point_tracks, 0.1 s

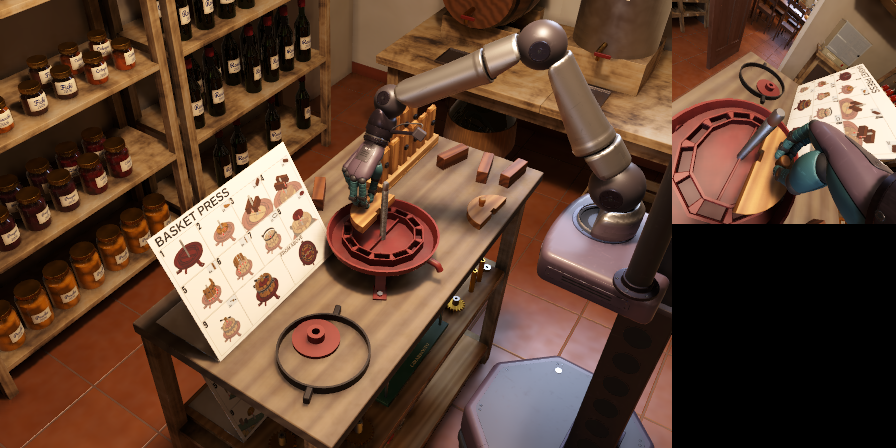R 74 -56 1574, 5 78 62, -64 50 -58, 7, tips 16 37 124, 23 59 125, 6 59 125, -10 42 56, -22 42 51. Base. Camera 1119, 0 -76 -65
0: (365.0, 156.6, 1.499)
1: (369.6, 196.5, 1.582)
2: (362.5, 202.1, 1.566)
3: (0.016, 0.037, 0.124)
4: (0.023, 0.059, 0.125)
5: (0.006, 0.059, 0.125)
6: (-0.010, 0.042, 0.056)
7: (-0.022, 0.042, 0.051)
base: (0.000, 0.000, 0.000)

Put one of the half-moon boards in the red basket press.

0: (363.8, 163.8, 1.500)
1: (367.4, 204.1, 1.581)
2: (362.2, 208.2, 1.569)
3: (0.016, 0.049, 0.119)
4: (0.022, 0.052, 0.122)
5: (0.006, 0.052, 0.122)
6: (-0.011, 0.042, 0.056)
